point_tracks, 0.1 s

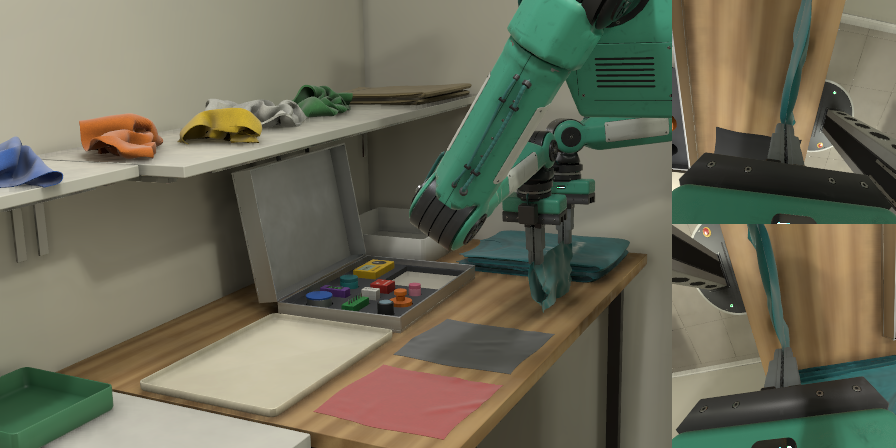R 469 28 1939, 3 99 14, -84 -5 53, 2. L 380 63 1799, 9 96 26, 85 6 -52, 2. Base. Camera 585, -4 -98 -21
0: (564.2, 178.5, 1.922)
1: (568.9, 237.1, 1.933)
2: (558.6, 236.5, 1.945)
10: (533.0, 195.2, 1.767)
11: (540.5, 256.8, 1.793)
12: (529.5, 255.8, 1.804)
base: (0.000, 0.000, 0.000)

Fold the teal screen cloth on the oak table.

0: (558.3, 186.2, 1.932)
1: (566.5, 244.3, 1.939)
2: (557.1, 244.4, 1.950)
10: (526.4, 203.6, 1.777)
11: (537.7, 264.6, 1.799)
12: (527.7, 264.3, 1.810)
